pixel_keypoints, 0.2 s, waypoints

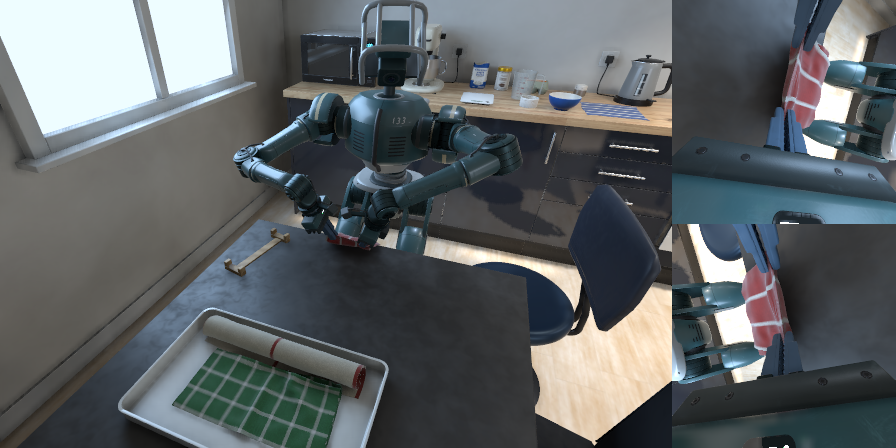R -10 33 1156, 45 64 63, -35 77 -53, 3. L 84 55 1120, -19 50 84, 35 -77 54, 3. Base. Camera 705, 0 -84 -54

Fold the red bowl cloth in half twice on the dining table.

R469497472492525479488538476 L532518471524536479520550476 B499500500
